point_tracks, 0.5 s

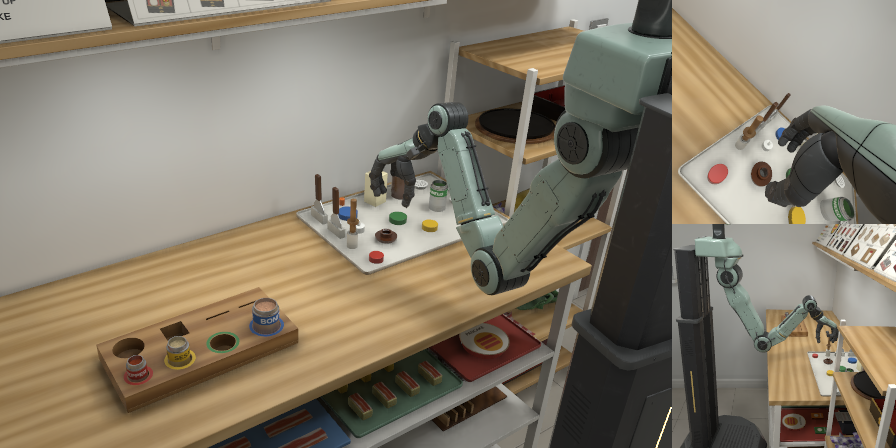R 139 -72 1658, -2 86 51, -69 -38 61, 63, tips 19 15 149, 31 97 150, 8 97 150, -13 48 80. Base. Camera 928, 2 -86 -51
0: (395.3, 148.6, 1.597)
1: (404.7, 199.5, 1.633)
2: (379.5, 187.6, 1.684)
3: (0.019, 0.015, 0.149)
4: (0.031, 0.097, 0.150)
5: (0.008, 0.097, 0.150)
6: (-0.013, 0.048, 0.080)
base: (0.000, 0.000, 0.000)

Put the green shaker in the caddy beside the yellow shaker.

0: (420.8, 132.9, 1.681)
1: (427.9, 182.2, 1.714)
2: (406.4, 170.0, 1.771)
